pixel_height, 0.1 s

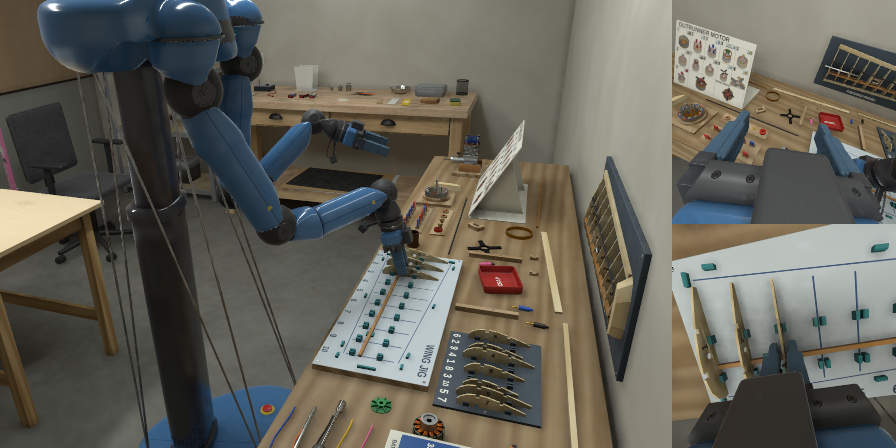R 169 713 1334, 25 97 -8, -32 0 -95, 14. L 135 442 1609, 94 34 -5, -6 0 -100, 94. Base. Camera 752, -1 40 92, 100 2 0

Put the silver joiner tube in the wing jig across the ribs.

R401260063500501500500 B500500500
